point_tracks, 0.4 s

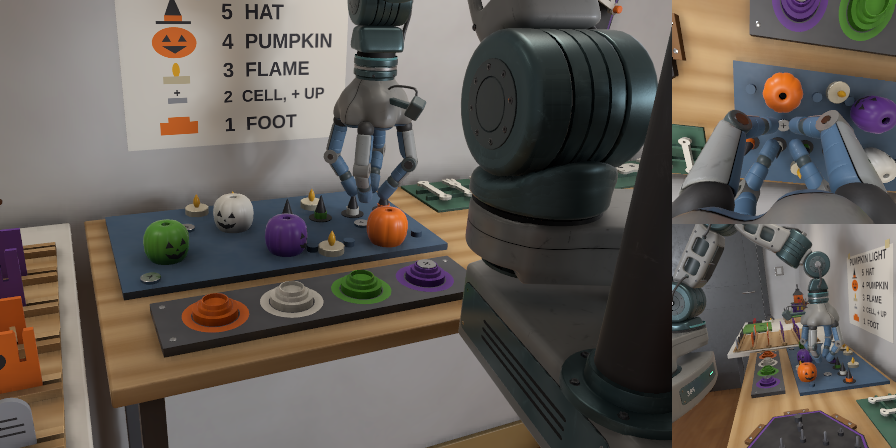R 48 -55 920, -4 93 37, -97 -13 22, 26, tips 0 -23 157, 22 0 157, 0 22 157, -22 0 158. Camera 377, 4 -92 -38
0: (372.4, 104.1, 0.875)
1: (383.0, 187.3, 0.915)
2: (352.5, 183.8, 0.925)
3: (0.000, -0.023, 0.157)
4: (0.022, 0.000, 0.157)
5: (0.000, 0.022, 0.157)
6: (-0.022, 0.000, 0.158)

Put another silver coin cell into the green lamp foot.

0: (367.5, 118.8, 0.895)
1: (377.9, 199.6, 0.935)
2: (348.0, 195.7, 0.946)
3: (0.000, -0.022, 0.158)
4: (0.023, 0.000, 0.157)
5: (0.000, 0.023, 0.158)
6: (-0.023, 0.000, 0.158)
